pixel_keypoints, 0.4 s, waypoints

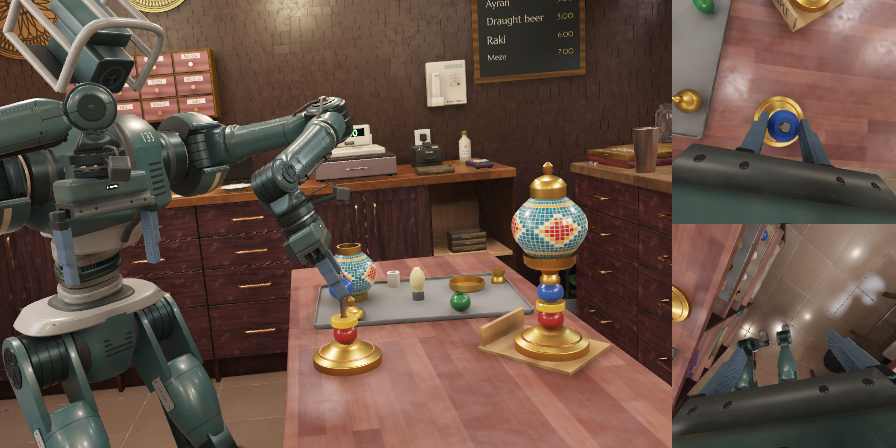R -299 55 832, 8 98 18, -64 19 -74, 110. L 9 105 1043, 53 84 15, -5 20 -98, 41. Base. Camera 430, -8 -98 -18

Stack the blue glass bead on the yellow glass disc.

R266427500 L469532507505627509507612503 B500500500
